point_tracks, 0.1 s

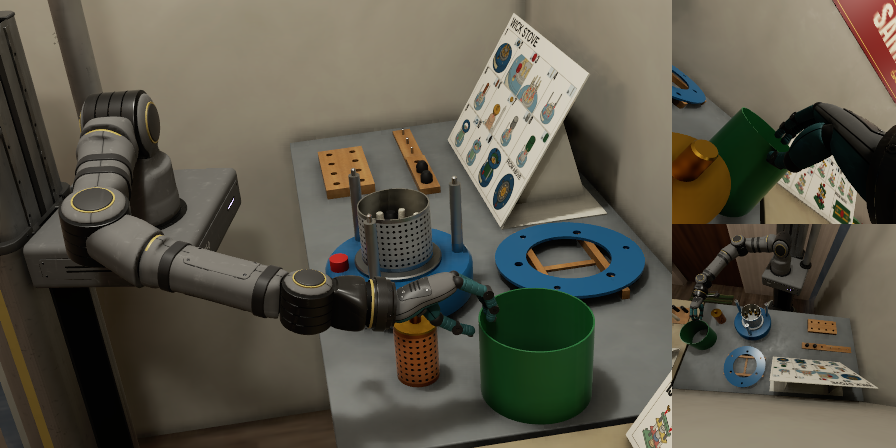R 176 120 1064, 75 56 37, 66 -67 -33, 20, tips 13 23 104, 19 56 105, 5 56 105. Base. Camera 734, -10 -88 -46
0: (407.1, 267.5, 1.020)
1: (464.5, 329.6, 1.070)
2: (487.8, 308.9, 1.057)
3: (0.013, 0.023, 0.104)
4: (0.019, 0.056, 0.105)
5: (0.005, 0.056, 0.105)
base: (0.000, 0.000, 0.000)

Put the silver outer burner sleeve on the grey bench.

0: (403.2, 242.1, 1.009)
1: (460.4, 306.4, 1.060)
2: (484.5, 284.8, 1.047)
3: (0.013, 0.022, 0.104)
5: (0.005, 0.057, 0.105)
